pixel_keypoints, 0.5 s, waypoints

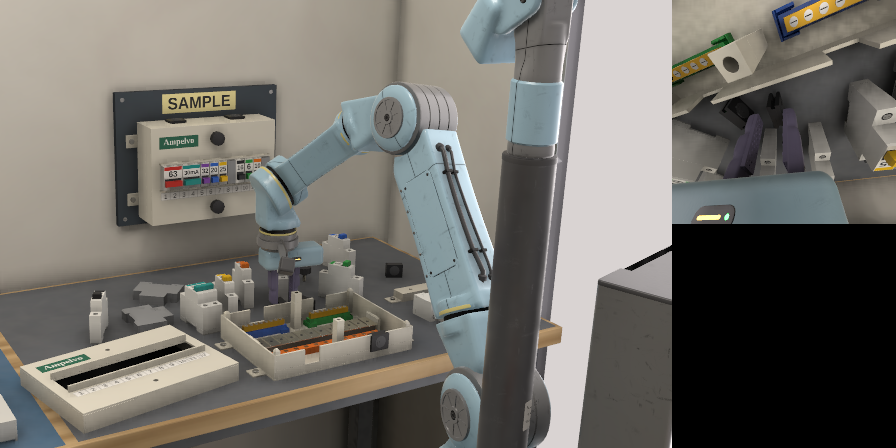R -101 122 1634, -3 96 28, -90 9 -42, 25. Base. Camera 621, 4 -96 -28

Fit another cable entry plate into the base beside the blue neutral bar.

R442513503449612500433615505 B500500500
